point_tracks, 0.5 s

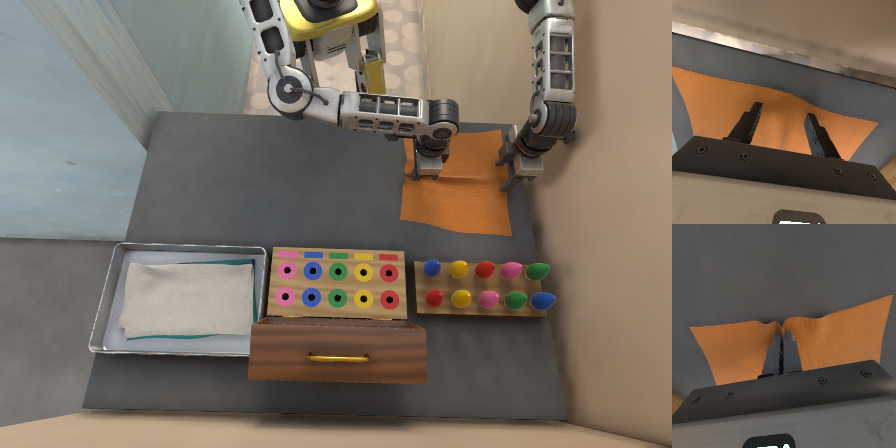R 197 -121 880, -3 37 93, 2 -93 37, 2. L 403 -119 871, -2 37 93, -3 93 -37, 60. Base. Camera 1561, 2 -37 -93
0: (428.7, 145.2, 0.768)
1: (415.8, 177.3, 0.876)
2: (415.3, 169.2, 0.884)
10: (527.8, 145.6, 0.759)
11: (504.3, 188.6, 0.856)
12: (499.7, 159.5, 0.886)
base: (0.000, 0.000, 0.000)

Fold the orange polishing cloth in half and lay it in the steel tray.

0: (428.6, 145.4, 0.769)
1: (415.7, 177.7, 0.876)
2: (415.2, 169.1, 0.885)
10: (526.2, 147.4, 0.766)
11: (503.0, 189.8, 0.863)
12: (498.4, 160.9, 0.892)
